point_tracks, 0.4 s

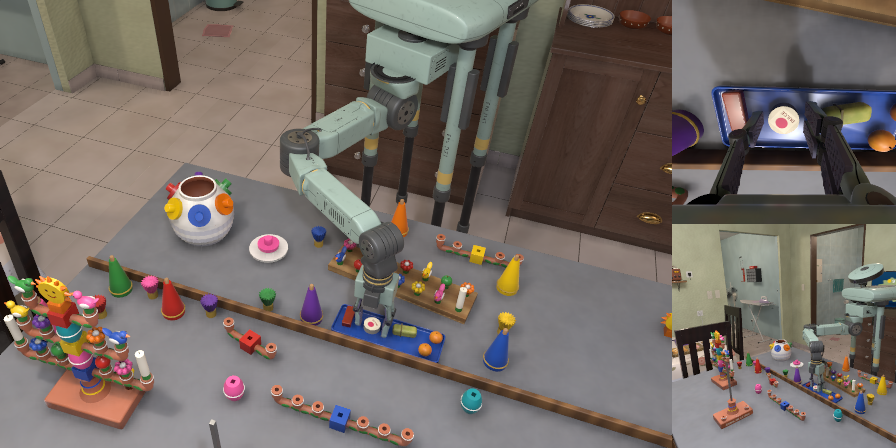R 83 221 1354, -3 75 66, 95 24 -23, 52. Base. Camera 1085, 3 -75 -66
0: (375.6, 284.6, 1.274)
1: (356.5, 316.3, 1.362)
2: (387.0, 324.9, 1.346)
base: (0.000, 0.000, 0.000)

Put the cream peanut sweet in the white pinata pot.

0: (375.6, 284.2, 1.274)
1: (360.3, 317.2, 1.359)
2: (383.2, 323.5, 1.347)
